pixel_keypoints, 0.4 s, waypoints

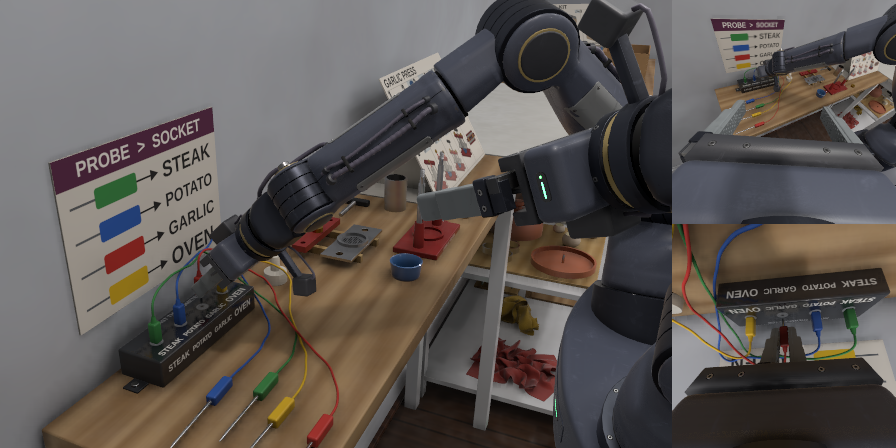R -183 85 902, -64 53 56, -43 36 -83, 12. L 124 -31 510, -47 7 88, 84 -29 47, 110. Base. Camera 512, 0 -92 -39

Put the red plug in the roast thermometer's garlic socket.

R418528503375589497366598508 L782406501708411501591474500
